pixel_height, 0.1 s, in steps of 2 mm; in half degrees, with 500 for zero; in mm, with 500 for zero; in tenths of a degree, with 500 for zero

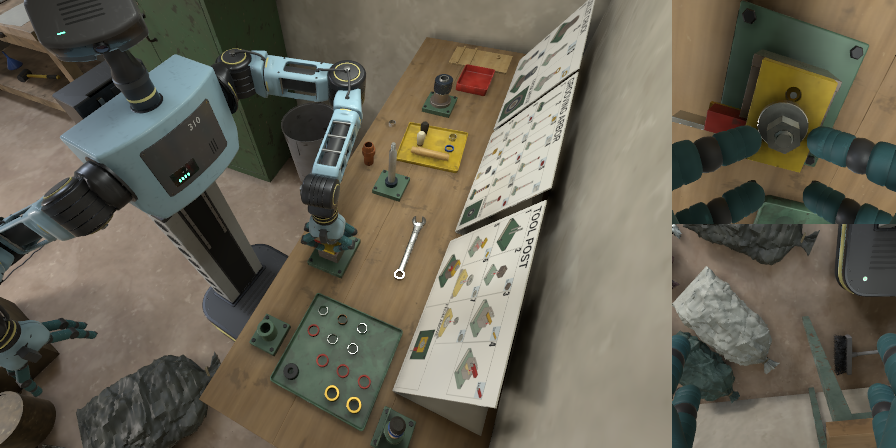R -637 724 193, 0 100 0, 54 0 84, 112, tips 19 -66 131, 19 66 131, -19 66 131, -19 -66 131. L -83 806 480, 0 100 0, 99 0 -17, 23, tips 19 19 109, 19 -19 109, -19 -19 109, -19 19 109. Base. Camera 1741, -7 83 56, 100 9 0

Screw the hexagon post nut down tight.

R058356508500500500500t500500500i500500500m500500500r500500500 L335243468500423500495t500496500i500504500m500504500r500496500 B500500500
